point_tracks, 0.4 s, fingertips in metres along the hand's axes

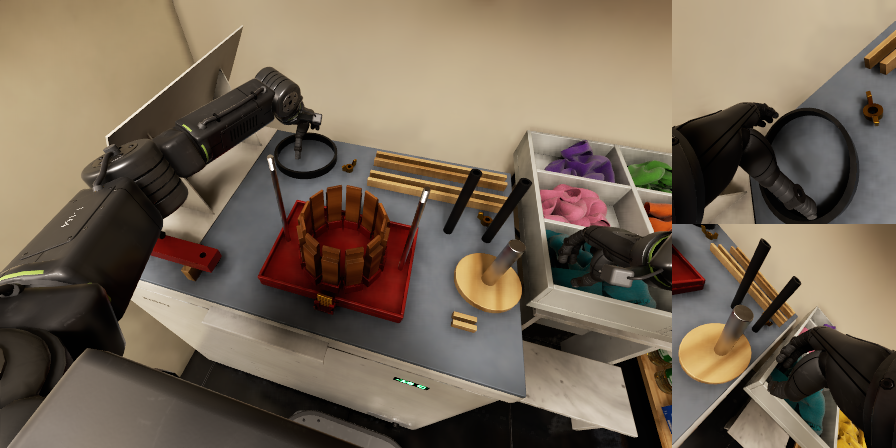R 366 70 469, -1 61 79, 13 -78 61, 26, tips 13 20 105, 19 59 105, 5 59 105, -8 34 56, -18 32 50. L -71 -204 761, 0 63 78, -29 74 -60, 81, tips 12 24 96, 17 -102 97, 4 -103 97, -10 -103 94, -24 -99 77. Base. Head 17 52. Camera 545, 0 -61 -79
0: (632.9, 220.2, 0.375)
1: (577.6, 281.9, 0.455)
2: (567.1, 255.6, 0.484)
3 thumb: (0.013, 0.020, 0.105)
4 index: (0.019, 0.059, 0.105)
5 middle: (0.005, 0.059, 0.105)
6 ring: (-0.008, 0.034, 0.056)
7 little: (-0.018, 0.032, 0.050)
10: (302.7, 95.8, 0.668)
11: (299.1, 153.7, 0.731)
12: (313.3, 130.4, 0.792)
13 thumb: (0.012, 0.024, 0.096)
14 index: (0.017, -0.102, 0.097)
15 middle: (0.004, -0.103, 0.097)
16 ring: (-0.010, -0.103, 0.094)
17 little: (-0.024, -0.099, 0.077)
base: (0.000, 0.000, 0.000)
head: (0.299, 0.913)

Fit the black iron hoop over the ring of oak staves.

0: (633.0, 220.4, 0.375)
1: (577.7, 282.1, 0.455)
2: (567.2, 255.6, 0.484)
5 middle: (0.005, 0.058, 0.105)
7 little: (-0.018, 0.033, 0.050)
10: (303.6, 105.7, 0.691)
11: (300.2, 160.9, 0.755)
12: (313.6, 137.3, 0.815)
14 index: (0.017, -0.101, 0.096)
15 middle: (0.004, -0.102, 0.098)
16 ring: (-0.011, -0.104, 0.094)
base: (0.000, 0.000, 0.001)
head: (0.297, 0.913)
